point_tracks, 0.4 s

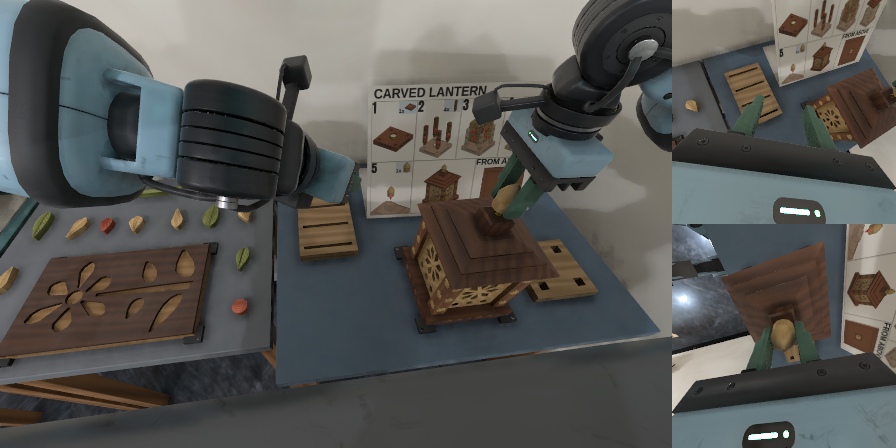R 245 -34 397, 0 62 79, -7 -79 61, 30. L -3 -69 398, 34 -6 94, 88 38 -30, 55. Base. Head -7 52. Camera 551, 0 -62 -79
0: (560.8, 123.8, 0.303)
1: (515.1, 212.7, 0.382)
2: (499.4, 186.9, 0.412)
10: (291.7, 162.5, 0.286)
11: (356.3, 183.4, 0.387)
12: (310.4, 166.3, 0.410)
base: (0.000, 0.000, 0.000)
head: (-0.122, 0.908)

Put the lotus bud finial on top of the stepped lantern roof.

0: (555.9, 131.3, 0.311)
1: (507.8, 209.4, 0.398)
2: (501.3, 198.7, 0.411)
